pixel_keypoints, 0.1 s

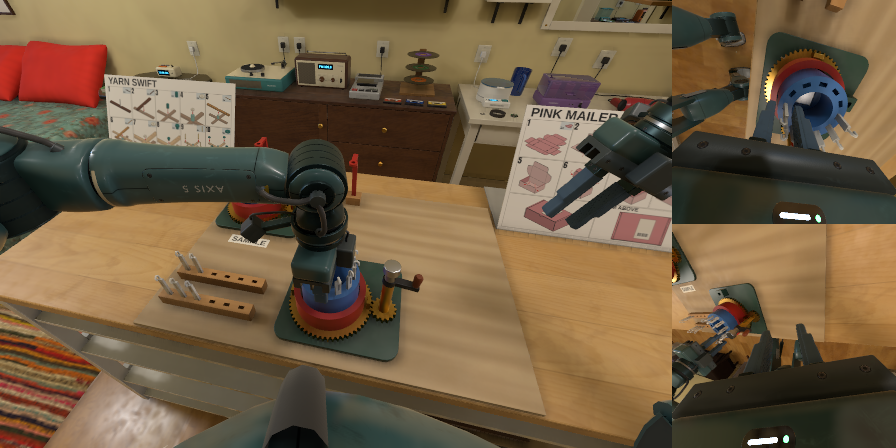R 330 -15 406, -39 66 64, 91 38 15, 34. L -19 99 445, 0 72 70, 20 -68 70, 24. Base. Head -6 43. Camera 510, 0 -73 -68

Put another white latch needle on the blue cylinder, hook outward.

R819377500712472500741493500 L484508490 B500500500 E501500
